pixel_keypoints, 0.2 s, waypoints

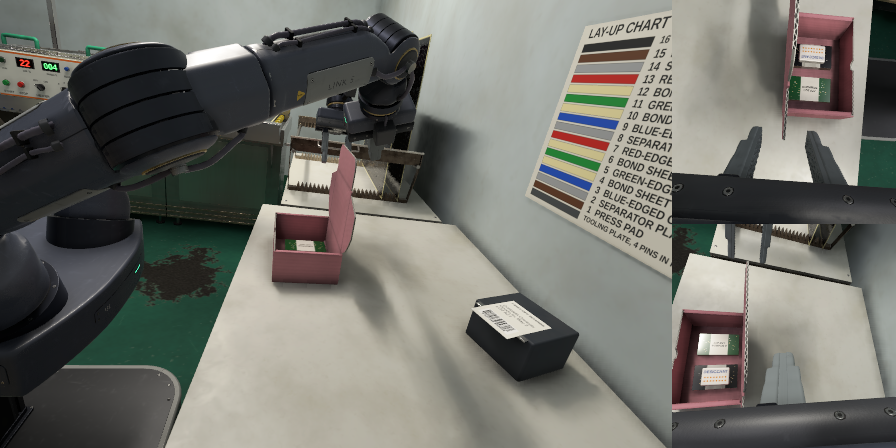R 74 -136 672, 3 43 90, 98 -21 6, 0. L -2 -163 892, -8 99 -7, -98 -9 -18, 45. Base. Camera 392, 14 -92 -37

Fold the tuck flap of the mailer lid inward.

R537328549528396541539393541 L501351501486418501508422500 B500500500
